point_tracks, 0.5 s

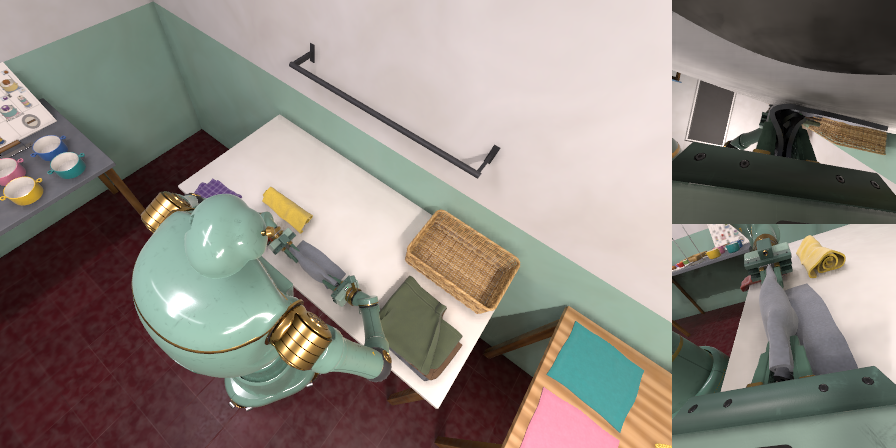R -33 227 1333, -73 -34 59, 64 -63 44, 18. L -158 141 1375, 68 73 6, 63 -63 45, 18. Base. Camera 1288, 6 -51 -86
0: (349.2, 292.9, 1.262)
1: (323.6, 282.5, 1.325)
2: (329.8, 275.8, 1.341)
10: (277.1, 236.1, 1.368)
11: (300.2, 253.8, 1.384)
12: (294.0, 260.0, 1.367)
base: (0.000, 0.000, 0.000)

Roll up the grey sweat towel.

0: (349.4, 290.8, 1.238)
1: (323.8, 279.4, 1.301)
2: (329.4, 275.1, 1.319)
10: (276.6, 233.5, 1.343)
11: (299.1, 252.4, 1.363)
12: (294.6, 257.1, 1.342)
